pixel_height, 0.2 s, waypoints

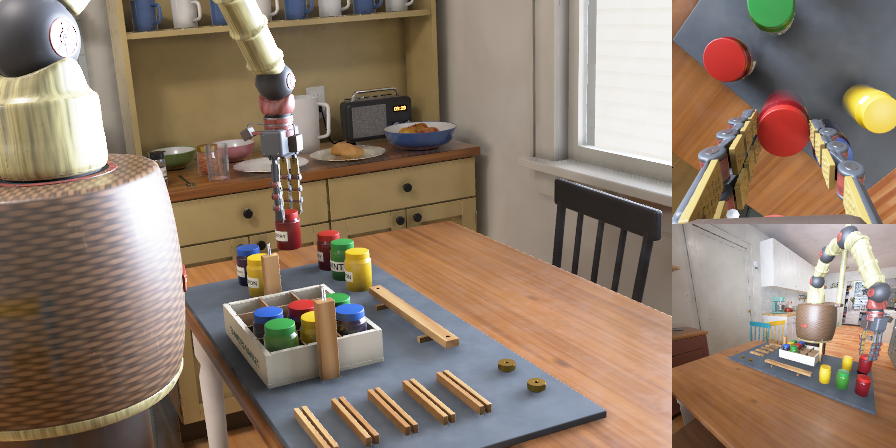R -141 440 1766, 0 100 0, -39 0 -92, 49. Camera 608, -2 26 96, 100 7 0

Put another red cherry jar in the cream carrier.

R284192201499500500496
